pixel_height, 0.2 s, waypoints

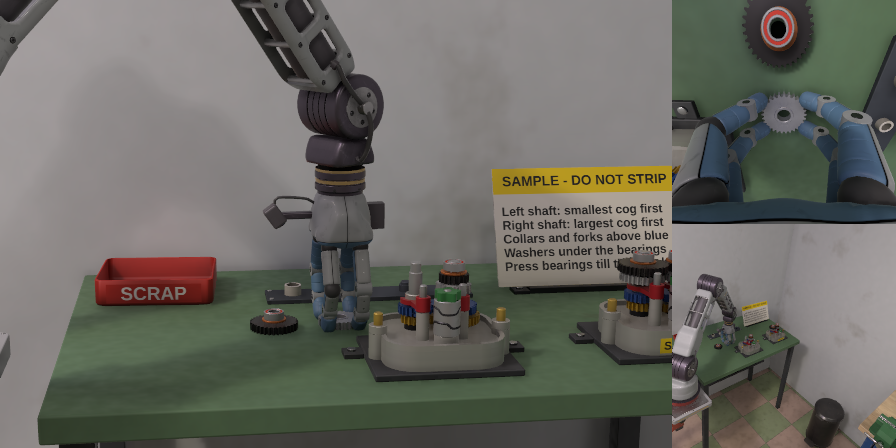R 6 391 1296, 0 100 0, -19 0 98, 33, tips 19 -24 147, 18 24 147, -18 24 147, -18 -24 147. Camera 406, 0 21 98, 100 0 0

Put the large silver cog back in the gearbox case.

R339313014500500500481t500516494i500479492m500479492r500521492
